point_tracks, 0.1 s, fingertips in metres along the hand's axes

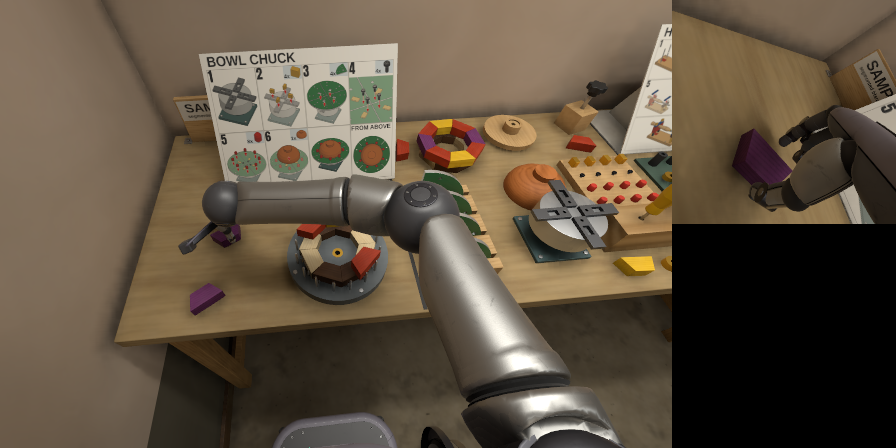R -235 12 679, 1 58 81, -58 -66 48, 30, tips 12 10 104, 12 69 106, 5 37 62, -8 34 55. Base. Head -6 54. Camera 1446, 0 -58 -81
0: (205.9, 191.3, 0.581)
1: (229.7, 236.5, 0.667)
2: (220.0, 220.7, 0.691)
3 thumb: (0.012, 0.010, 0.104)
4 index: (0.012, 0.069, 0.106)
5 middle: (0.005, 0.037, 0.062)
6 ring: (-0.008, 0.034, 0.055)
base: (0.000, 0.000, 0.000)
head: (-0.100, 0.949)

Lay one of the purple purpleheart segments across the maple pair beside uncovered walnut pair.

0: (208.4, 196.8, 0.593)
1: (231.1, 239.4, 0.680)
2: (222.6, 225.5, 0.701)
3 thumb: (0.012, 0.013, 0.104)
4 index: (0.012, 0.064, 0.106)
head: (-0.098, 0.949)
